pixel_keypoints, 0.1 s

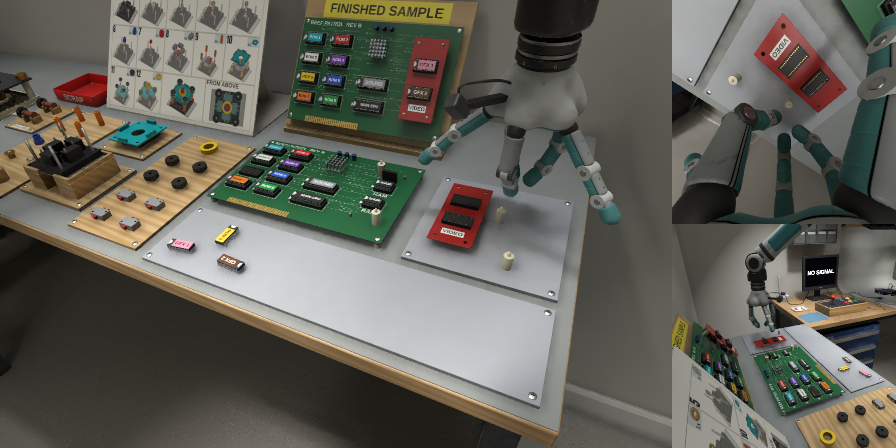R 231 -58 560, 8 76 64, 62 -54 57, 20, tips 0 -18 146, 112 -36 129, 11 15 147, -10 15 147, -113 -37 129. Camera 406, -7 -77 -64

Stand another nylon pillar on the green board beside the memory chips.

R696307512t500500500i500500500m500500500r500500500l499501500
